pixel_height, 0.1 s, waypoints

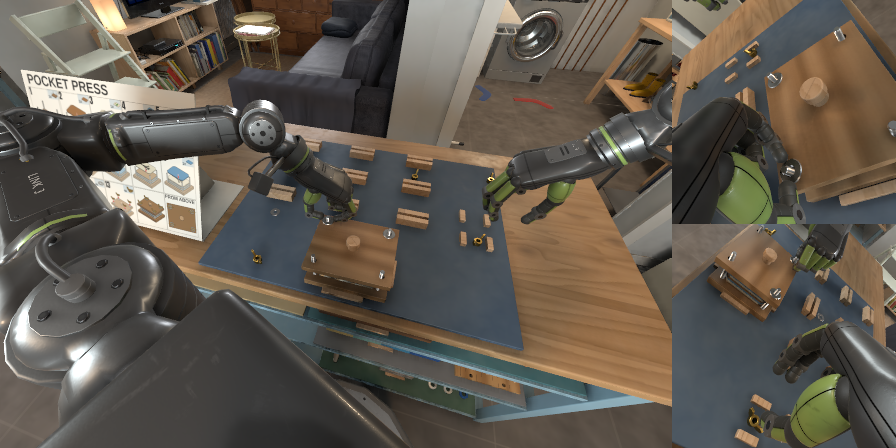R 301 335 299, 1 100 0, -96 1 26, 37, tips 16 21 124, 23 73 126, 6 72 125, -10 41 66, -22 39 59. L -8 409 348, 1 100 1, -99 1 10, 12, tips 16 -24 106, 18 -57 108, 7 -44 67, -10 -42 60, -21 -40 54. Base. Head 38 50. Camera 483, 0 77 64, 100 0 0

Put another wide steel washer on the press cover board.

R510213148499500501500t500500500i501501500m500500500r500500500l500500500 L331220072500500500502t500503501i500498500m500500499r500500500l501500500 E498500
